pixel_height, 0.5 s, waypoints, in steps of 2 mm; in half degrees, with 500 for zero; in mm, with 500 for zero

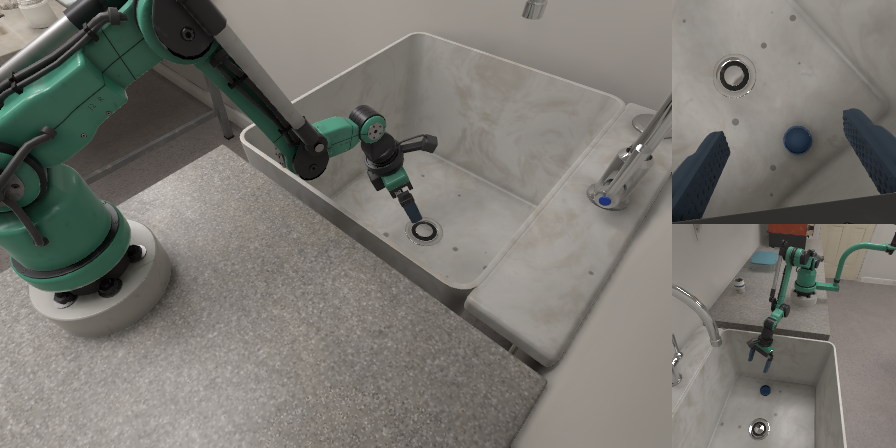R 98 467 440, 39 91 10, 23 0 -97, 76. Camera 1274, -3 77 64, 100 4 0

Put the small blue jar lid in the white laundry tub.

R414145459503500484500
